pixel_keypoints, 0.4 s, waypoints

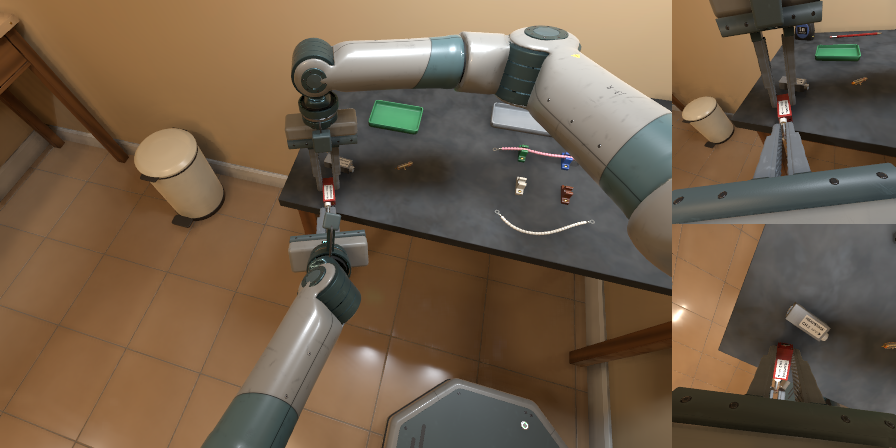R -17 -89 767, 7 61 79, 100 -8 -2, 24. L -16 -19 727, -3 -46 89, 100 -9 -2, 8. Camera 652, -6 -47 -88

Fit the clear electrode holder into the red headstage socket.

R486373501487439500496438501 L492525503497481503487482502
